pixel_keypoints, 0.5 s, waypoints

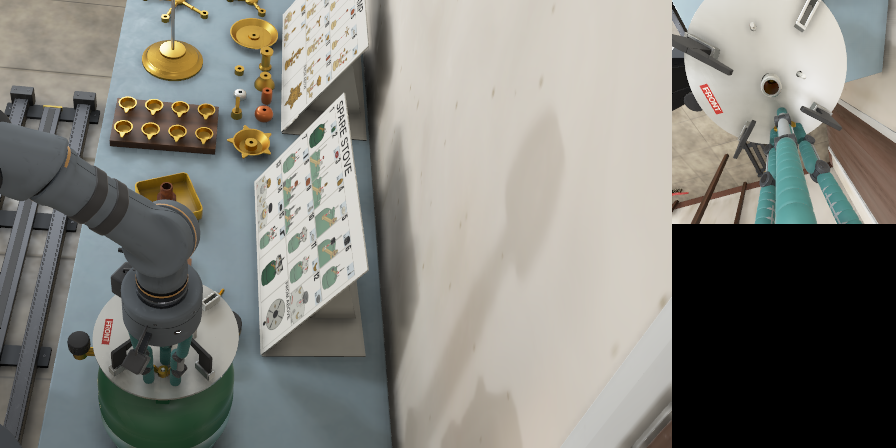R -242 204 1261, -14 63 76, 87 -29 40, 27. Camera 1391, 15 -64 -76

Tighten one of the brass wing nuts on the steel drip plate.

R327645500318721503337709497
